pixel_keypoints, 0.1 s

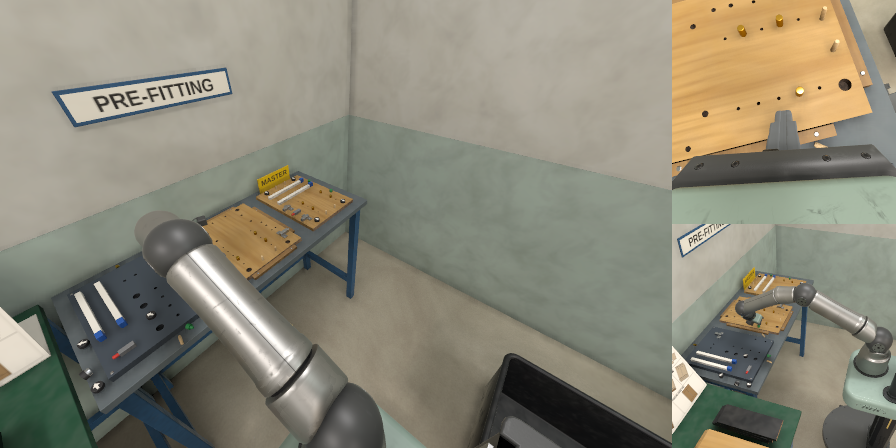R -401 110 884, 43 39 81, 66 48 -58, 0. Base. Camera 673, 0 -77 -63

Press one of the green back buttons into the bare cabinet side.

R355531505384545504386550504
